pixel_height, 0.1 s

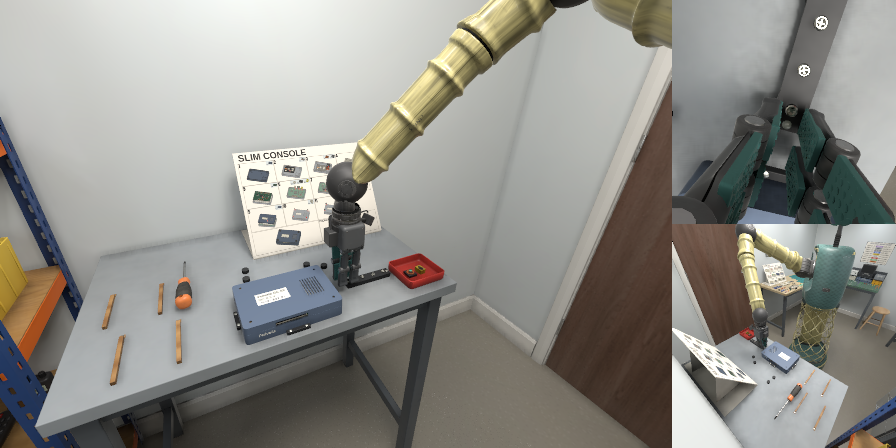R 27 436 612, 1 100 0, 43 0 -90, 16. Base. Camera 472, 0 44 90, 100 -1 0

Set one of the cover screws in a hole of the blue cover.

R344275029 B500500500
